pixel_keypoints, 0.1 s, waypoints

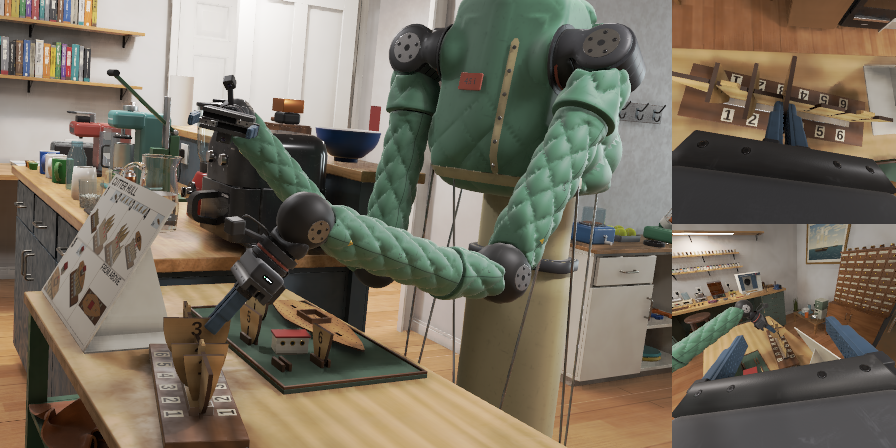R -236 -199 1602, -2 22 -97, -97 -23 -3, 110. L -185 150 1185, -66 75 -5, -27 -18 95, 5. Base. Camera 466, 9 -98 -15

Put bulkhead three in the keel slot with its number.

R394345500415364500354342500 L429567502377654499379660503 B500500500
